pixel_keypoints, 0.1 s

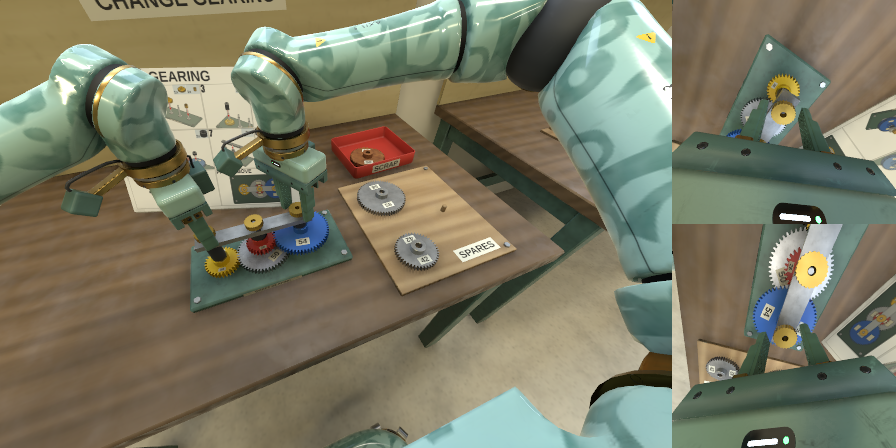R -70 -30 432, 0 66 75, -80 -45 40, 43. L -220 14 397, 0 66 75, -65 -57 50, 43. Base. Camera 413, 0 -66 -75

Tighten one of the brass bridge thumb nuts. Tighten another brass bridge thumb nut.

R450385503466486500456462503 L328423498369496496366527501
